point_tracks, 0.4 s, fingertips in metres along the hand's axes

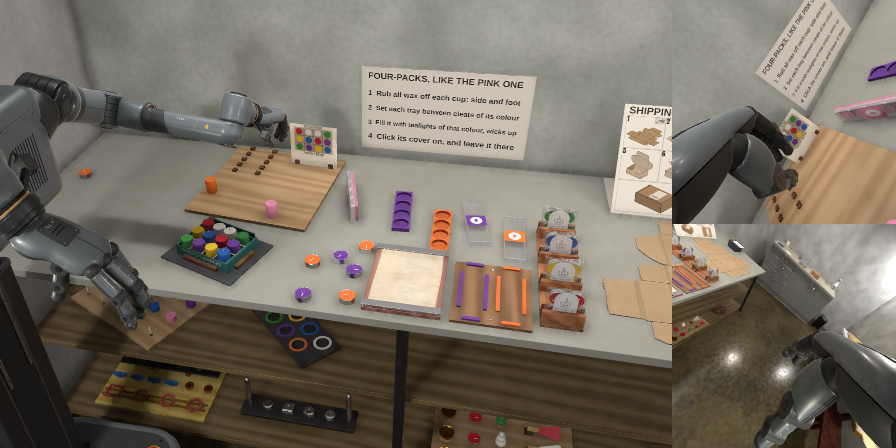R -309 97 850, 3 81 58, 98 9 -17, 96, tips 17 -13 122, 29 106 123, 6 107 125, -18 107 121. L -169 -234 1809, 0 57 82, -62 64 -45, 19, tips 17 -28 123, 25 -64 125, 6 -65 124, -13 -41 66. Base. Camera 1883, -3 -81 -58
0: (74.9, 222.4, 0.780)
1: (58.4, 292.1, 0.860)
2: (139.9, 302.0, 0.840)
3 thumb: (0.017, -0.013, 0.122)
4 index: (0.029, 0.106, 0.123)
5 middle: (0.006, 0.107, 0.125)
6 ring: (-0.018, 0.107, 0.121)
10: (270.7, 107.8, 1.711)
11: (269.6, 143.0, 1.800)
12: (279.0, 134.7, 1.818)
13 thumb: (0.017, -0.028, 0.123)
14 index: (0.025, -0.064, 0.125)
15 middle: (0.006, -0.065, 0.124)
16 ring: (-0.013, -0.041, 0.066)
base: (0.000, 0.000, 0.000)

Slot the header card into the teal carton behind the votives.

0: (75.0, 222.3, 0.780)
1: (58.5, 292.0, 0.860)
2: (140.0, 302.0, 0.840)
10: (284.1, 81.8, 1.759)
11: (284.8, 118.4, 1.846)
12: (292.4, 109.6, 1.866)
13 thumb: (0.017, -0.027, 0.124)
14 index: (0.025, -0.065, 0.124)
15 middle: (0.006, -0.064, 0.124)
16 ring: (-0.013, -0.040, 0.067)
